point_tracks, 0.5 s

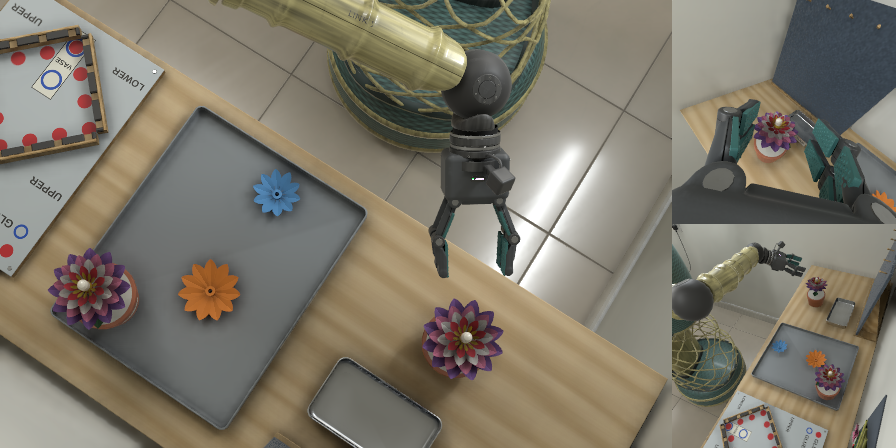R 181 48 1131, 3 96 29, -100 3 0, 70. Camera 1382, 0 -21 -98
0: (473.5, 170.7, 1.096)
1: (506.3, 258.0, 1.131)
2: (437.9, 260.4, 1.131)

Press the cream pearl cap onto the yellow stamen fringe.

0: (474.7, 136.4, 1.086)
1: (507.4, 225.5, 1.122)
2: (438.4, 227.8, 1.121)
